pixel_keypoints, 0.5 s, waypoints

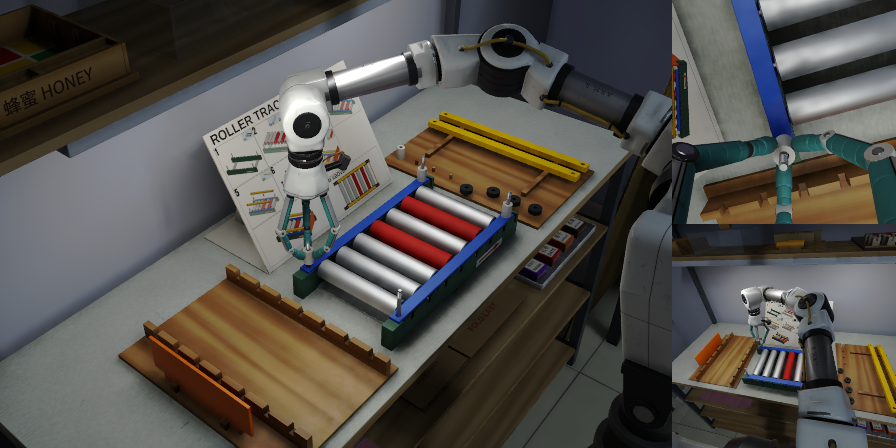R -52 51 1413, 0 79 61, 8 61 -79, 15, tips 0 -13 199, 13 7 199, -12 7 199. Base. Camera 1815, -1 -79 -61

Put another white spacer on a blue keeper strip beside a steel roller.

R470470505471541500472551509t500503499i496498499m504497499 B500500500
